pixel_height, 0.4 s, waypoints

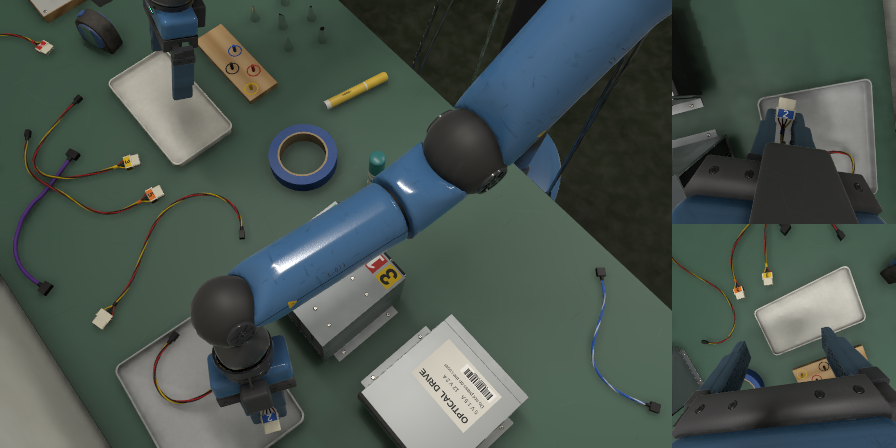R -262 754 570, -22 96 -18, -43 7 90, 94. L -107 839 86, 9 94 -34, -97 0 -26, 23. Base. Camera 903, -2 92 38, 100 2 0

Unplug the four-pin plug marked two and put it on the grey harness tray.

R171066150500500500500 L263407026507501502477 B500500500
